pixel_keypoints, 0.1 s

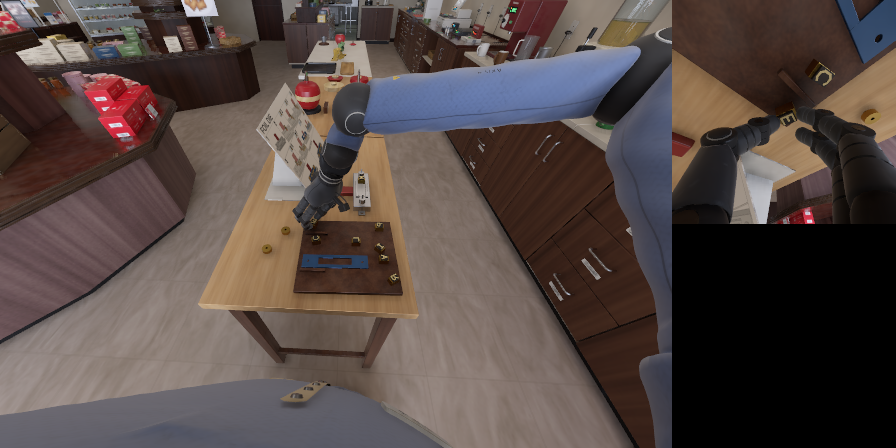R -69 -20 698, -30 53 80, -74 40 -54, 20, tips 0 -17 176, 15 25 178, -15 27 178. Camera 1369, 0 -68 -74

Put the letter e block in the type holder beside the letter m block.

R489437475481475472475481482t500506498i500493498m500500500
